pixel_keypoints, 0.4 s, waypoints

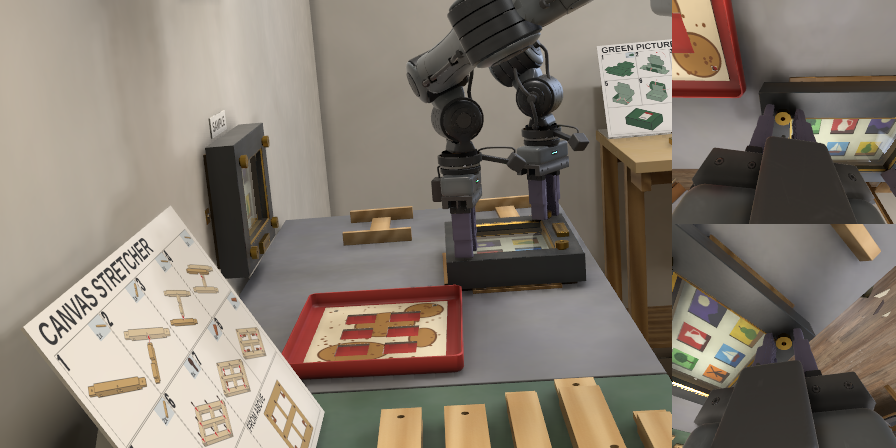R 379 -24 1786, 10 97 22, 71 -22 67, 28. L 209 37 1587, 9 97 22, 29 -23 93, 29. Base. Camera 1349, -10 -97 -22

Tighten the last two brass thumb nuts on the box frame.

R703381500703481505710477495 L623424499628530491626535508
